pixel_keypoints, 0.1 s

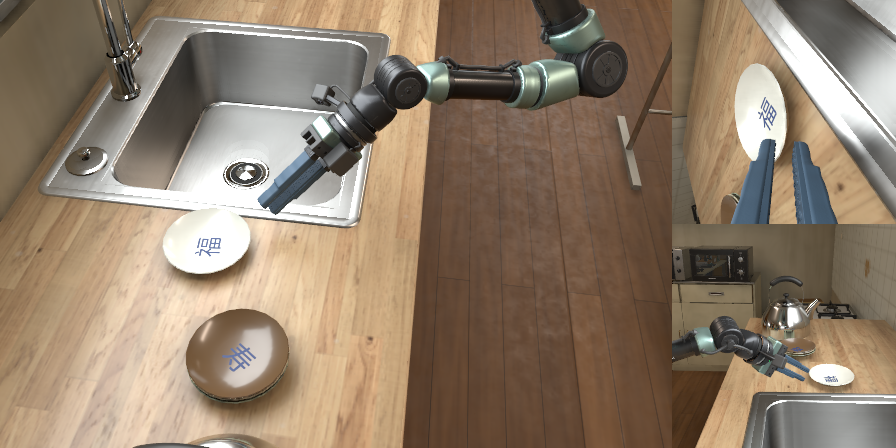R -91 -31 915, -73 66 21, 54 36 76, 13. Camera 704, 0 -68 -74

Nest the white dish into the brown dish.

R489392504421470504436483504
